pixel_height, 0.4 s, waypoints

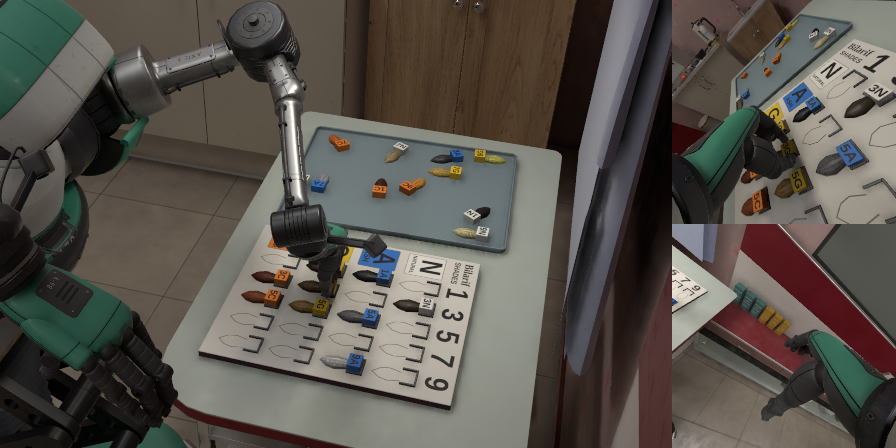R -196 621 549, 0 100 0, 97 0 -26, 96, tips 15 -12 123, 21 106 124, 4 106 125, -13 107 122, -28 104 102. L 13 920 1023, 1 100 3, -27 3 -96, 10, tips 15 -30 124, 15 -63 125, 7 -45 62, -10 -43 56, -22 -41 51. Base. Camera 950, 1 62 79, 100 -2 0

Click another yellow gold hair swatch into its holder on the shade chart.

R105381329 L329278037500500500504t500503500i500497500m500500500r500501500l500500500 B500500500
